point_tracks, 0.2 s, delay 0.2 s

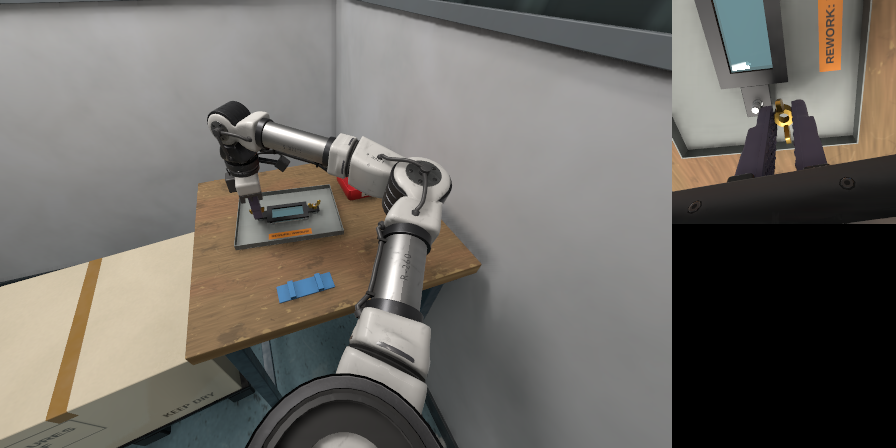R -199 -34 644, 0 70 71, 31 68 -67, 15. Base. Head 4 45. Camera 486, 0 -71 -71
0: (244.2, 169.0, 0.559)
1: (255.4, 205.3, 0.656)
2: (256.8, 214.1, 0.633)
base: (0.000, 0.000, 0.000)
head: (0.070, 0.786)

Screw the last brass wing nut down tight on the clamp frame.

0: (244.9, 163.7, 0.576)
1: (253.7, 202.4, 0.666)
2: (259.1, 205.4, 0.658)
